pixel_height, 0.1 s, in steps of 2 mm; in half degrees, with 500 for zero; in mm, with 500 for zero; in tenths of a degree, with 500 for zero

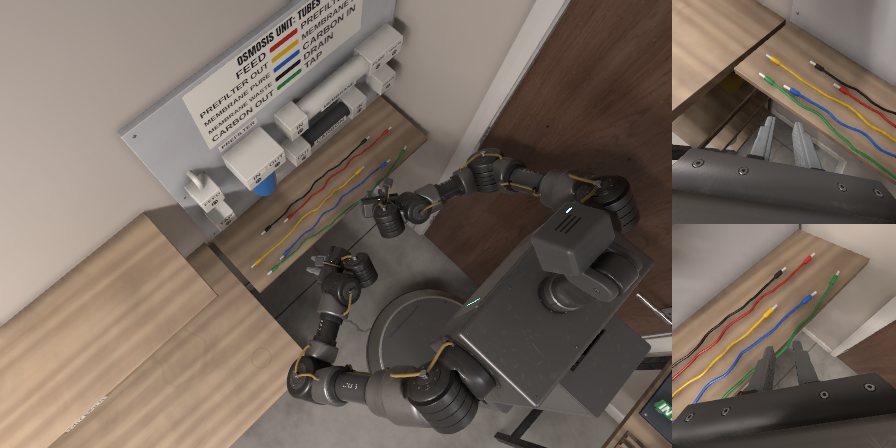R 129 1383 548, -11 73 67, 99 0 17, 25. L -59 1383 322, -64 73 25, 36 0 93, 26. Base. Camera 2321, 1 95 31, 100 -1 0

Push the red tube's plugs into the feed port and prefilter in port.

R374193469500500500500 L313264469500500500500 B500500462
